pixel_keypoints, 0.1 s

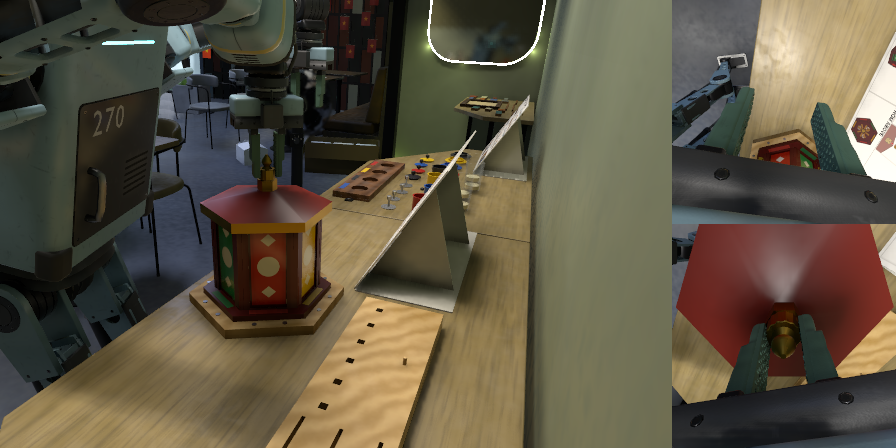R -117 -92 806, -4 93 36, 93 -9 36, 26. L -68 -295 1138, -4 93 38, 93 17 -33, 50. Base. Camera 468, 4 -93 -37

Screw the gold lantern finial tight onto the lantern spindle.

R430309502425417513437418490 L472235500 B500500500
